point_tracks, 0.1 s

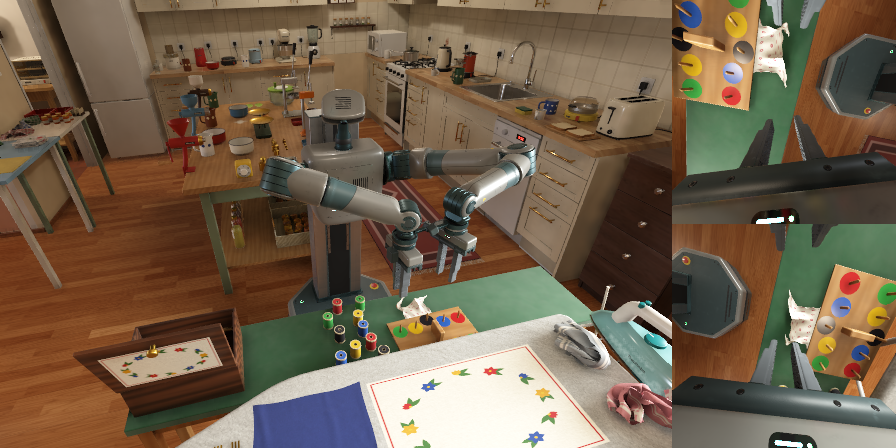R 193 197 1101, 3 84 53, 36 49 -80, 26. L 346 156 1150, 2 84 54, -57 -44 69, 38. Base. Camera 1633, -3 -84 -54
0: (401.7, 256.5, 1.037)
1: (395.3, 283.4, 1.119)
2: (402.9, 293.1, 1.082)
10: (450.8, 241.7, 1.085)
11: (437.8, 267.7, 1.170)
12: (452.3, 277.6, 1.130)
base: (0.000, 0.000, 0.000)

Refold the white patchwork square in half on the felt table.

0: (404.4, 259.4, 1.045)
1: (397.9, 286.0, 1.127)
2: (405.6, 295.7, 1.091)
10: (452.9, 241.0, 1.086)
11: (439.8, 267.1, 1.171)
12: (454.4, 276.9, 1.131)
